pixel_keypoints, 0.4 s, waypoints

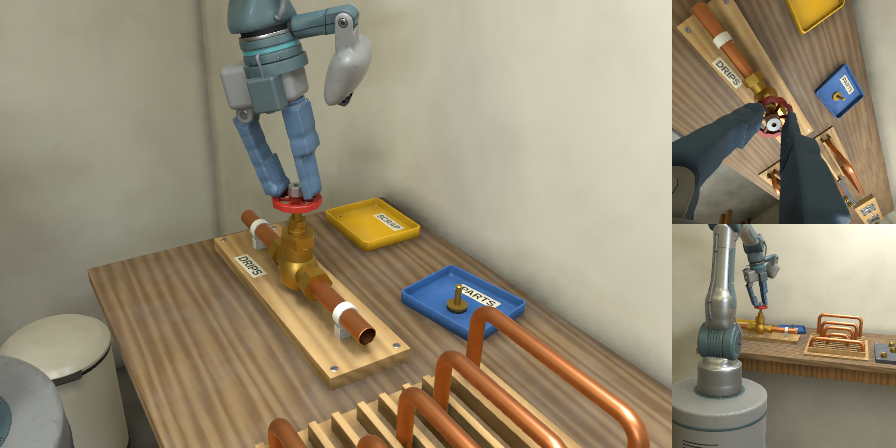R -34 -45 743, 22 90 38, 92 -5 -40, 26. Camera 458, 0 -89 -46

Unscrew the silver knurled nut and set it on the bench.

R443289502451443502485440497
